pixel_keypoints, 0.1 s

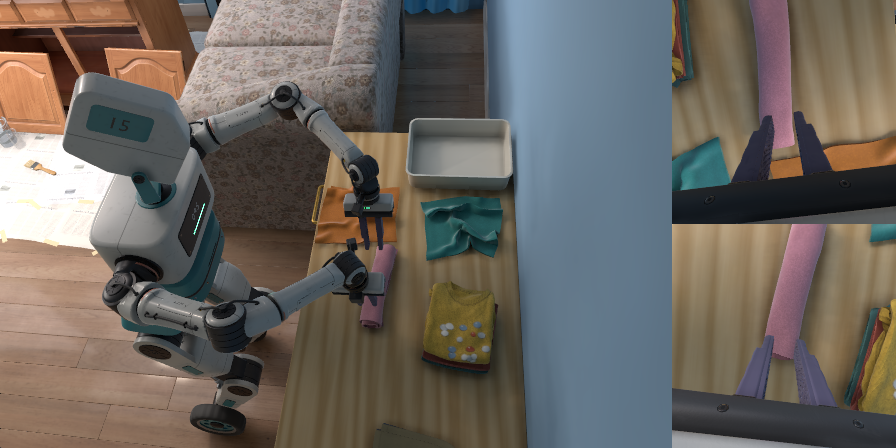R 83 203 1578, 21 40 89, 97 1 -23, 27. L 108 58 1684, 14 76 63, -97 -1 23, 27. Base. Camera 1493, -11 -60 -79

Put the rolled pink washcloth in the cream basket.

R521590499520611499538612499 L530479500528528500544527500 B500500500
